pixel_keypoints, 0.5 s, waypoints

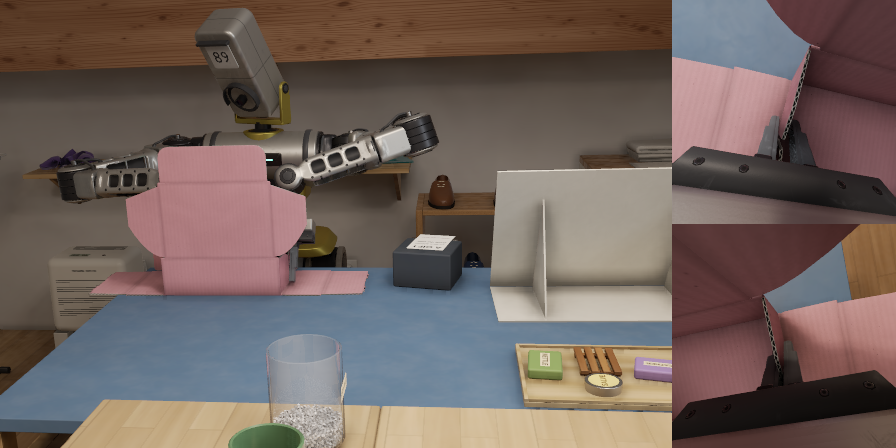R -344 114 1730, 0 99 -13, -99 1 11, 2. L -104 109 1716, -2 98 -22, -99 0 13, 15. Base. Camera 537, -4 -97 -24

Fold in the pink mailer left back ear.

R337495495347579498325580499 L452497502445581501455581502 B500500500
